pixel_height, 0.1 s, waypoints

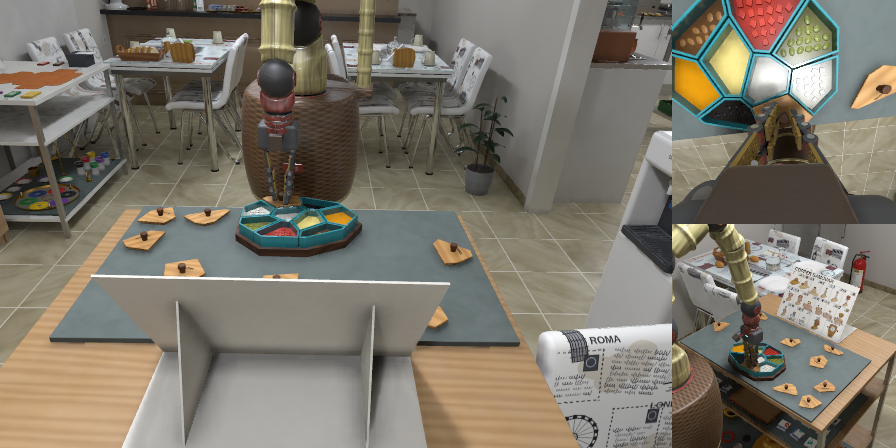R -121 516 1082, 0 100 0, -100 0 7, 23. Base. Camera 599, 1 48 87, 100 -3 0

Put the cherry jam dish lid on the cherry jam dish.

R280192083499500500501 B501500500
